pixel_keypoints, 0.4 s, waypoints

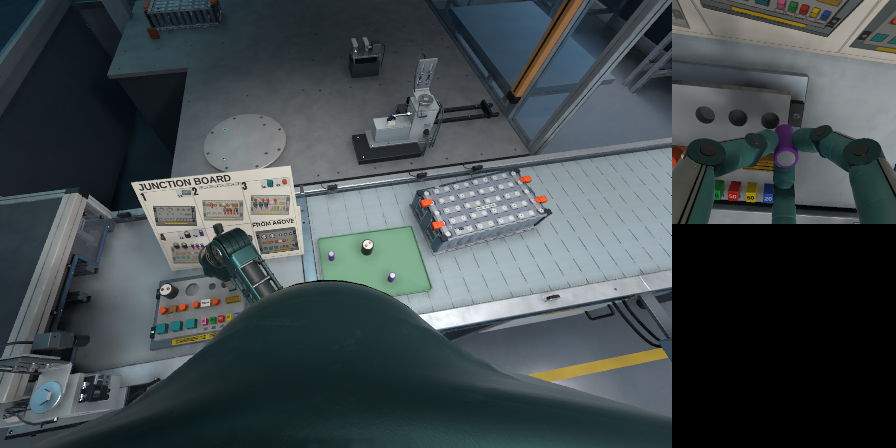R -283 146 797, 1 49 87, 97 22 -13, 15, tips 0 -14 152, 14 8 152, -14 8 152. Base. Camera 855, 0 -50 -87

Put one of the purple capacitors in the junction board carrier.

R382557521393579516400582519t500506497i492495496m508495496 B500500500
